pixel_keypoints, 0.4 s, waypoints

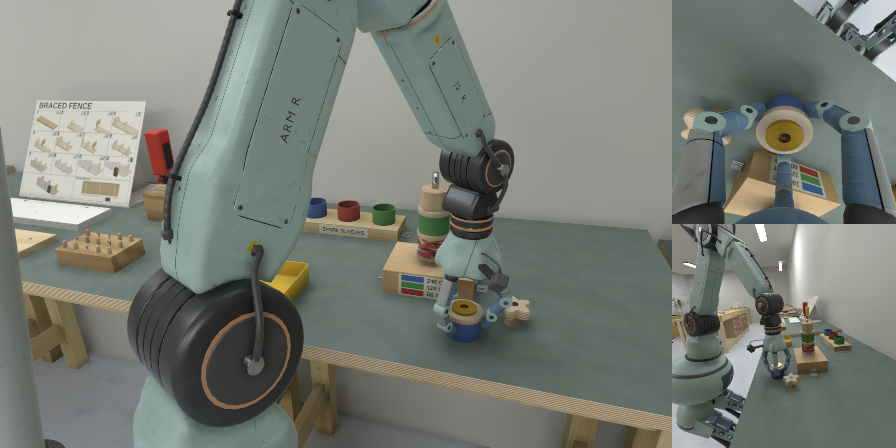R 200 148 723, 4 92 39, -94 -10 33, 49, tips 0 -32 147, 29 16 147, -28 16 146. Base. Camera 458, -5 -92 -40

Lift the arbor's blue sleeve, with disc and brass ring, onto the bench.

R631537500656647495597632506t500488500i510506500m490505500
